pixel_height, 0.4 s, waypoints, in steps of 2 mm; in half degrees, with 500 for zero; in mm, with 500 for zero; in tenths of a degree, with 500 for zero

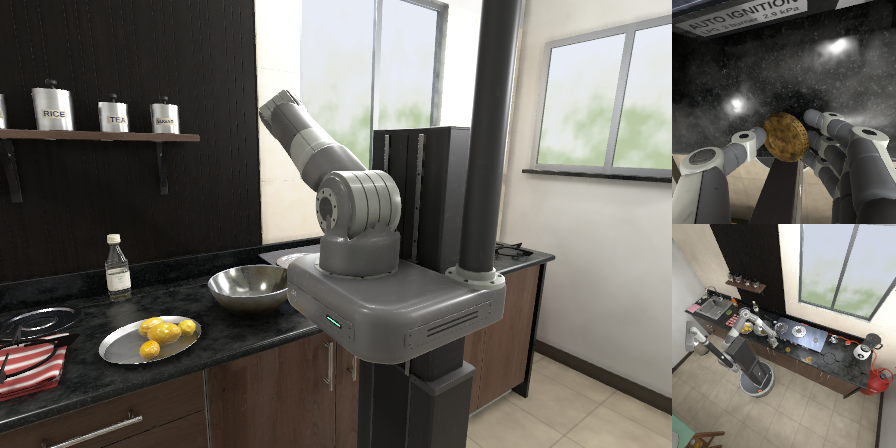R 24 486 1080, -18 98 -8, 90 19 39, 49, tips 0 -36 175, 30 34 178, 0 37 178, -30 35 178. Base. Camera 1346, 0 21 98, 100 -1 0

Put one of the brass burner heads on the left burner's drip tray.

R339301430496500510484t500509499i500494500m500492500r500495499 B500500500
